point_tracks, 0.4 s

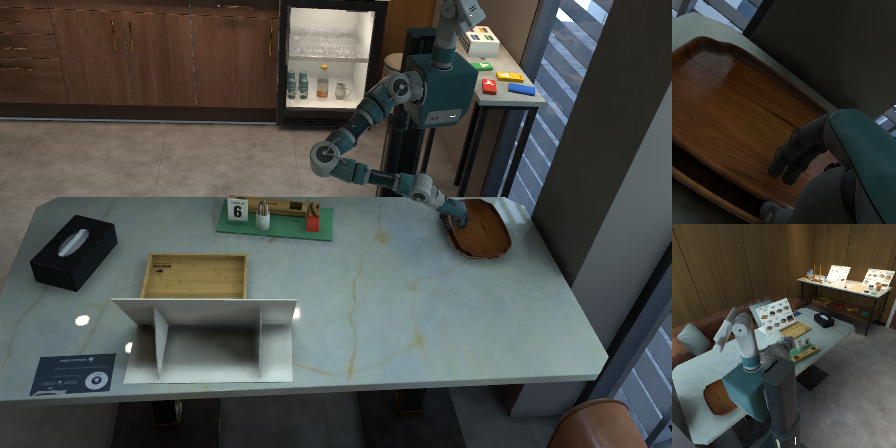R 404 5 2053, 16 75 64, 99 -16 -7, 21, tips 16 27 123, 24 62 125, 7 63 125, -10 41 60, -21 40 54. Base. Camera 2065, 9 -77 -64
0: (452.2, 197.2, 1.976)
1: (447.6, 225.4, 2.054)
2: (459.6, 223.5, 2.052)
3: (0.016, 0.027, 0.123)
4: (0.024, 0.062, 0.125)
5: (0.007, 0.063, 0.125)
6: (-0.010, 0.041, 0.060)
7: (-0.021, 0.040, 0.054)
base: (0.000, 0.000, 0.000)

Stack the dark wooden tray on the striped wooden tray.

0: (452.0, 197.2, 1.976)
1: (445.3, 225.7, 2.055)
2: (461.4, 223.2, 2.051)
3: (0.014, 0.016, 0.125)
4: (0.024, 0.067, 0.126)
5: (0.007, 0.066, 0.126)
6: (-0.010, 0.041, 0.065)
7: (-0.021, 0.039, 0.060)
